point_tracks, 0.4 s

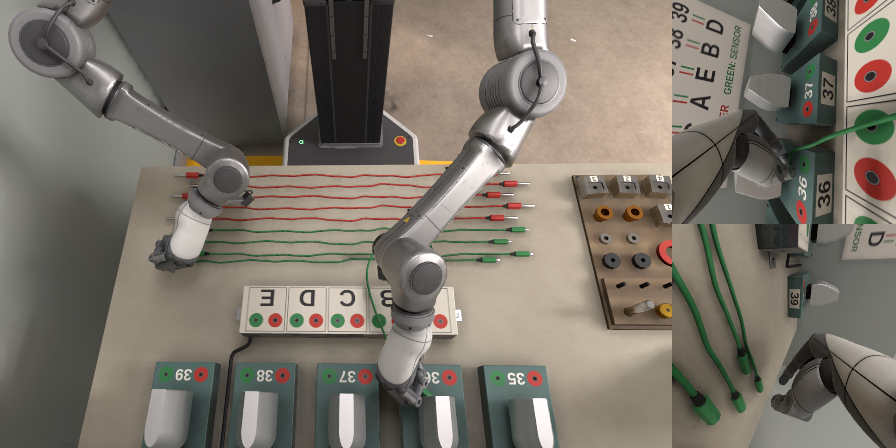R -350 60 856, -80 23 56, -1 92 -40, 8, tips 16 33 134, 17 68 136, 7 47 80, -11 43 71. L 138 274 726, 49 65 58, 62 -73 29, 0, tips 17 -42 135, 17 -62 136, 7 -47 80, -11 -44 72. Base. Camera 844, -4 -40 -92
0: (197.8, 240.3, 0.789)
1: (162.2, 246.4, 0.862)
2: (159.8, 259.4, 0.851)
3: (0.016, 0.033, 0.134)
4: (0.017, 0.068, 0.136)
5: (0.007, 0.047, 0.080)
6: (-0.011, 0.043, 0.071)
10: (386.4, 350.4, 0.656)
11: (419.3, 379.0, 0.729)
12: (412.7, 388.8, 0.723)
13: (0.017, -0.042, 0.135)
14: (0.017, -0.062, 0.136)
15: (0.007, -0.047, 0.080)
16: (-0.011, -0.044, 0.072)
base: (0.000, 0.000, 0.000)

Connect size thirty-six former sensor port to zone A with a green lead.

0: (197.7, 240.3, 0.790)
1: (162.1, 246.4, 0.862)
2: (159.7, 259.5, 0.851)
3: (0.016, 0.034, 0.134)
10: (385.3, 347.2, 0.656)
11: (418.3, 376.1, 0.729)
12: (411.7, 385.9, 0.723)
13: (0.018, -0.054, 0.130)
14: (0.019, -0.049, 0.131)
15: (0.007, -0.047, 0.076)
16: (-0.011, -0.044, 0.069)
